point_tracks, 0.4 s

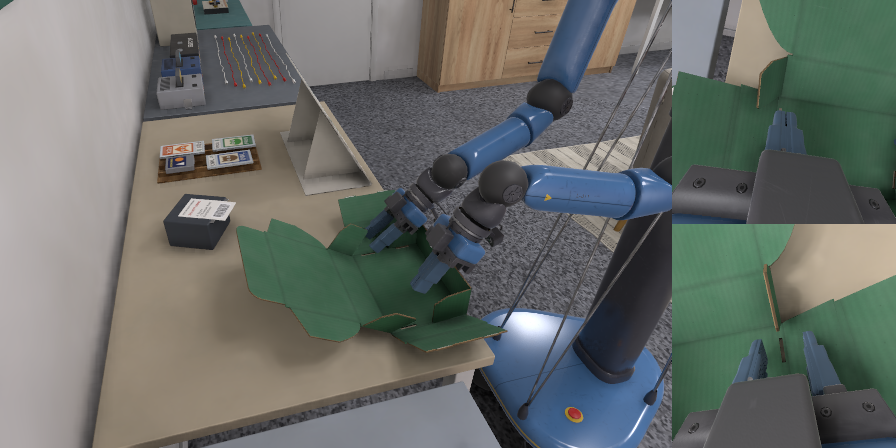R 84 34 1067, -72 66 22, -27 -56 79, 42. L 152 107 842, -52 77 37, -27 -56 78, 0. Base. Camera 1492, -1 -81 -58
0: (412.3, 202.6, 1.041)
1: (376.8, 246.3, 1.043)
2: (367.8, 230.3, 1.092)
10: (461.9, 231.8, 0.797)
11: (417.9, 279.2, 0.850)
12: (422.5, 286.7, 0.835)
base: (0.000, 0.000, 0.000)

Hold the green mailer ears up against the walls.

0: (412.0, 203.1, 1.041)
1: (376.5, 246.7, 1.043)
2: (367.5, 230.7, 1.092)
10: (414.3, 233.8, 0.750)
11: (387.4, 277.0, 0.842)
12: (402.9, 305.3, 0.785)
